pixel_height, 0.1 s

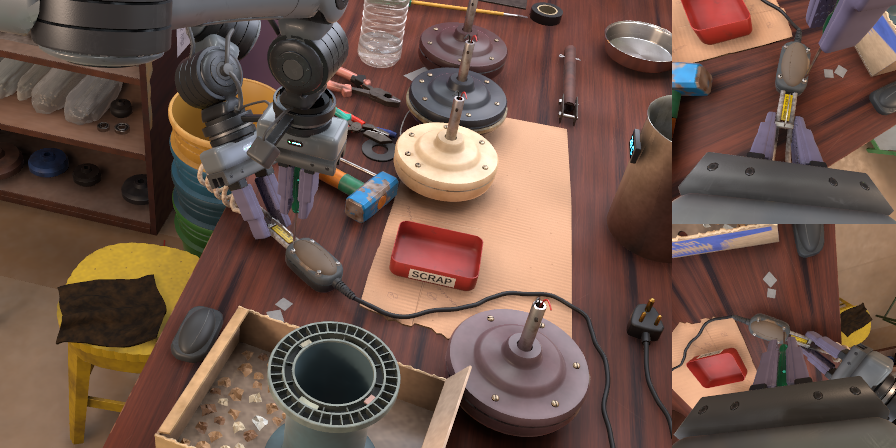R 14 669 788, 0 100 0, -96 0 30, 13. L -18 761 847, 44 77 -47, -73 1 -68, 25. Camera 782, 6 66 75, 100 -9 0

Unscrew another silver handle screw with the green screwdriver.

R297202112500553501488 L269223021500500500475
